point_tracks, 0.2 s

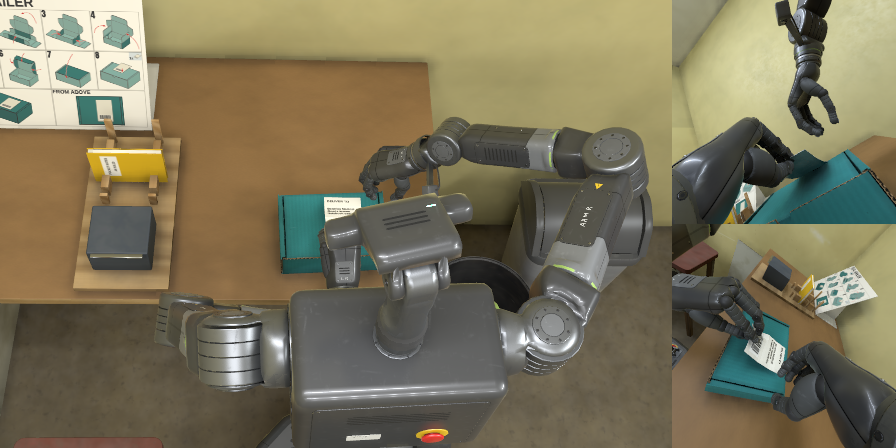R 97 -59 1741, -3 51 86, -98 -19 8, 25, tips 15 27 124, 21 67 126, 4 68 125, -12 68 122, -27 70 109. L 18 10 1720, -9 -57 81, -1 82 58, 0, tips 16 -40 124, 22 -50 126, 5 -52 126, -13 -47 120, -28 -49 109. Base. Camera 2420, 5 -49 -87
0: (388.1, 159.7, 1.638)
1: (394.3, 195.9, 1.739)
2: (372.1, 191.6, 1.743)
3: (0.015, 0.027, 0.124)
4: (0.021, 0.067, 0.126)
5: (0.004, 0.068, 0.125)
6: (-0.012, 0.068, 0.122)
7: (-0.027, 0.070, 0.109)
10: (350.5, 265.1, 1.623)
11: (344.2, 232.0, 1.726)
12: (344.4, 223.8, 1.715)
13: (0.016, -0.040, 0.124)
14: (0.022, -0.050, 0.126)
15: (0.005, -0.052, 0.126)
16: (-0.013, -0.047, 0.120)
17: (-0.028, -0.049, 0.109)
base: (0.000, 0.000, 0.000)

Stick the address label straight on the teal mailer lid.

0: (371.4, 163.3, 1.649)
1: (379.9, 197.7, 1.751)
2: (357.6, 194.6, 1.755)
10: (350.0, 263.9, 1.624)
11: (343.8, 235.5, 1.732)
12: (343.9, 226.9, 1.722)
13: (0.018, -0.055, 0.119)
14: (0.020, -0.039, 0.122)
15: (0.005, -0.047, 0.124)
16: (-0.012, -0.047, 0.120)
17: (-0.028, -0.050, 0.109)
